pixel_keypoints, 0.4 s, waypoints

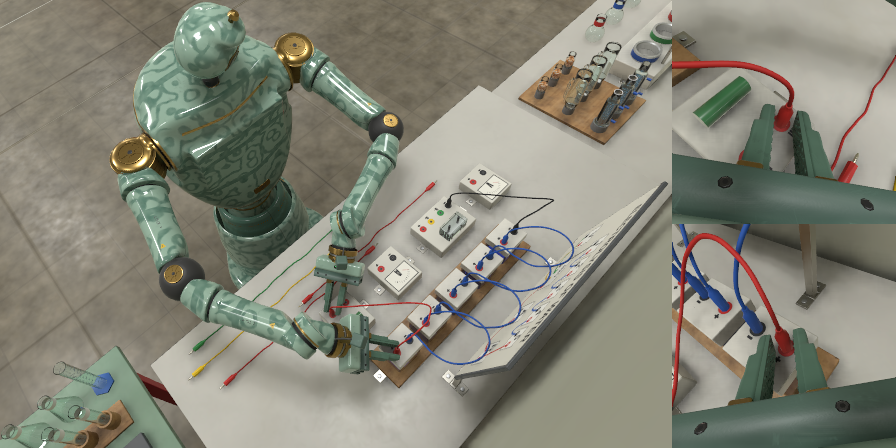R 122 273 954, 88 26 39, -2 86 -51, 18. L -8 204 1072, -17 98 12, -95 -19 24, 18. Base. Camera 1854, -11 -51 -85

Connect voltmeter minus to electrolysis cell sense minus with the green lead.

R486663464535664473536691471 L505523477490591486504597485 B500500500
